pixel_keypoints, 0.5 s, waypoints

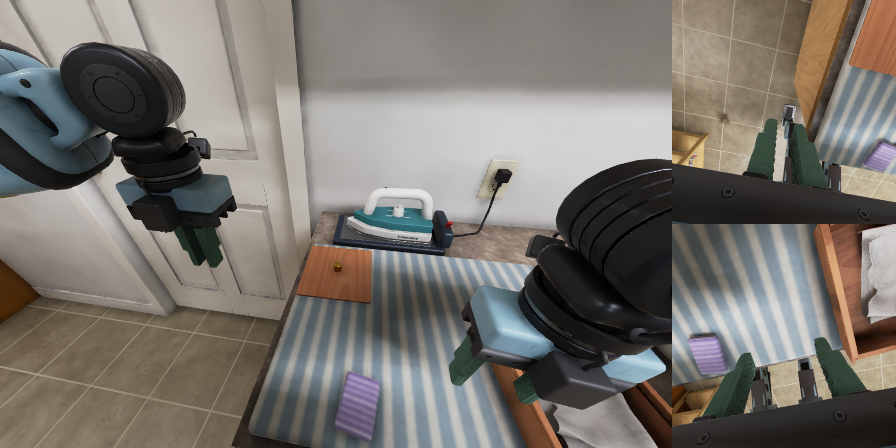R 174 174 250, -7 81 58, 97 18 -14, 61. L -190 47 328, -1 82 57, 99 9 -12, 15. Base. Head 8 35. Camera 1271, 0 -82 -58

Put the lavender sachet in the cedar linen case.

R535667680494723644560759614 L337433500382548500360545500 E501499
